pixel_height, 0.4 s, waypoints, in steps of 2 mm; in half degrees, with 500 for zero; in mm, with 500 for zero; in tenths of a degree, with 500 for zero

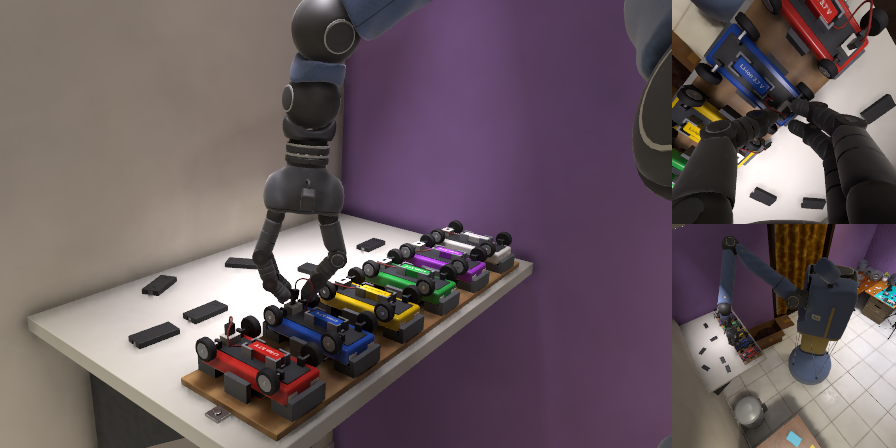R -47 343 765, -6 99 -9, -100 -7 -4, 14, tips 0 -19 177, 15 18 178, -15 17 178. Base. Camera 1231, 1 31 95, 100 -3 0

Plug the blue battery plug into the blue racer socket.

R292282445500461506501t500500500i500500500m500501500 B500500500
